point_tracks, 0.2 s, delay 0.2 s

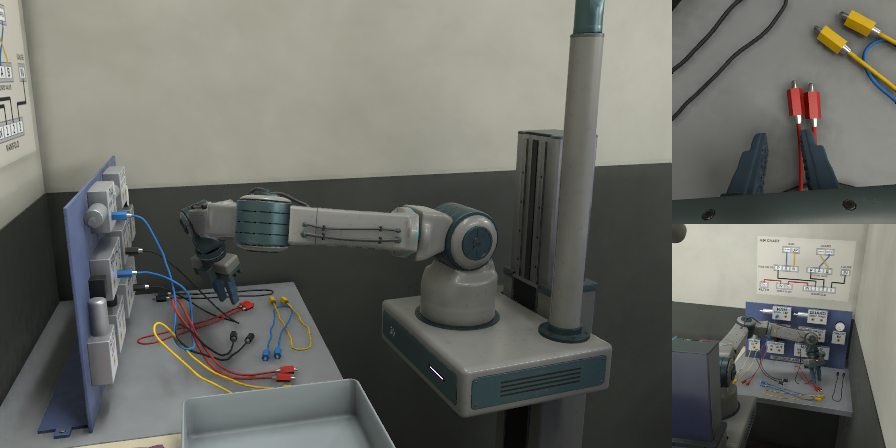R -259 176 1505, 20 84 51, 85 12 -52, 28. Base. Camera 555, -1 -97 -23
0: (212.4, 255.7, 1.444)
1: (219.8, 294.3, 1.518)
2: (234.9, 297.9, 1.493)
base: (0.000, 0.000, 0.000)

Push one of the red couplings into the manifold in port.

0: (216.0, 262.3, 1.446)
1: (222.4, 301.0, 1.519)
2: (237.9, 304.6, 1.494)
